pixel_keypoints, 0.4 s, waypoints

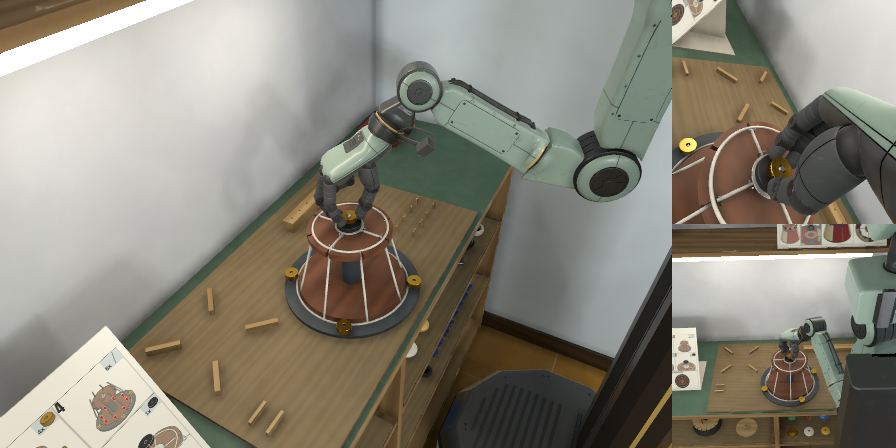R 24 -20 930, 4 78 63, -99 12 -9, 19, tips 17 35 148, 32 73 150, 8 74 150, -13 52 68. Base. Camera 779, -5 -77 -63

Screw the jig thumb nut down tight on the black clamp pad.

R511401500518482498506483504t508529490i496483494m499486494r500500500 B500500500
